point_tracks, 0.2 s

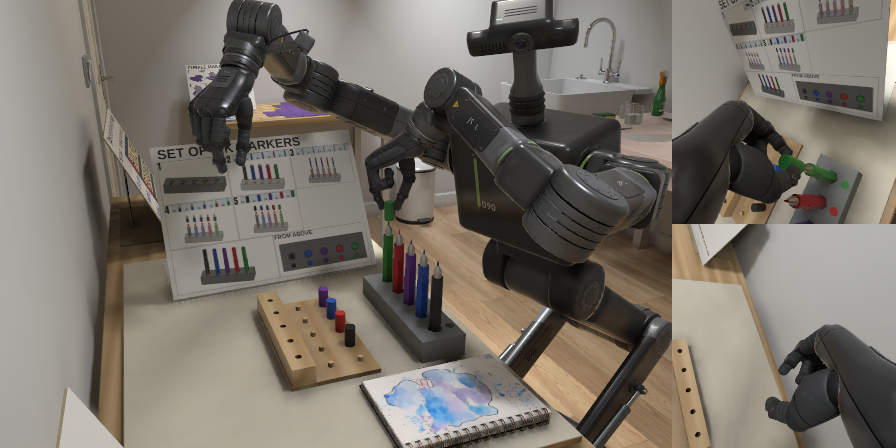R -160 -96 900, 1 94 35, -46 31 -83, 17, tips 15 25 124, 15 69 126, 6 44 74, -10 40 66, -21 39 60. L 94 -37 1054, 2 94 35, 95 9 -29, 4, tips 16 -32 123, 16 -59 125, 6 -45 63, -10 -43 55, -22 -42 50. Base. Camera 536, -2 -94 -35
0: (223.9, 79.3, 0.858)
1: (237.4, 157.2, 0.915)
2: (222.6, 162.6, 0.885)
3: (0.015, 0.025, 0.124)
4: (0.015, 0.069, 0.126)
5: (0.006, 0.044, 0.074)
6: (-0.010, 0.040, 0.066)
7: (-0.021, 0.039, 0.060)
10: (388.9, 135.4, 1.012)
11: (394.5, 202.6, 1.050)
12: (381.1, 201.5, 1.057)
13: (0.016, -0.032, 0.123)
14: (0.016, -0.059, 0.125)
15: (0.006, -0.045, 0.063)
16: (-0.010, -0.043, 0.055)
17: (-0.022, -0.042, 0.050)
base: (0.000, 0.000, 0.000)

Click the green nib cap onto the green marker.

0: (224.1, 79.2, 0.858)
1: (237.5, 157.0, 0.915)
2: (222.7, 162.5, 0.885)
3: (0.015, 0.024, 0.124)
10: (388.8, 135.4, 1.012)
11: (393.2, 202.4, 1.051)
12: (382.2, 201.5, 1.056)
13: (0.017, -0.044, 0.121)
14: (0.017, -0.048, 0.121)
17: (-0.021, -0.041, 0.051)
